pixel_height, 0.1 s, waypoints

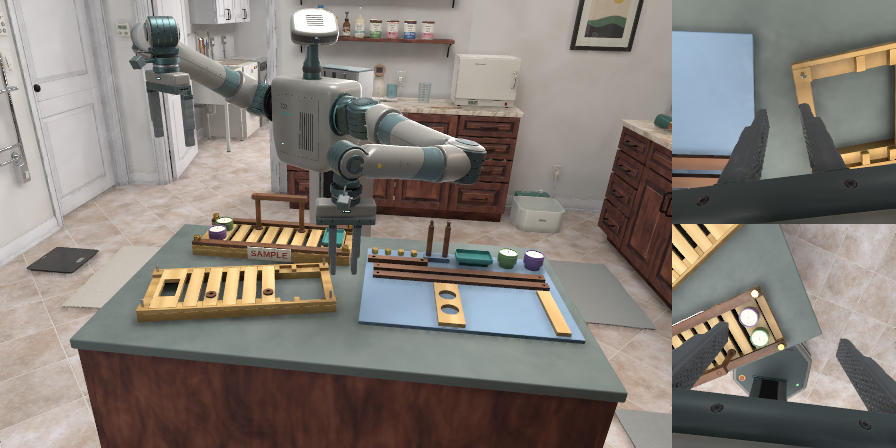R -421 318 1269, 0 100 0, -78 0 63, 128. L 29 547 987, 0 100 0, -100 0 -6, 37. Base. Camera 636, 1 40 91, 100 -2 0

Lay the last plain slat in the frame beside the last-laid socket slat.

R173136318500500500500 L396271089501505499500 B501500500
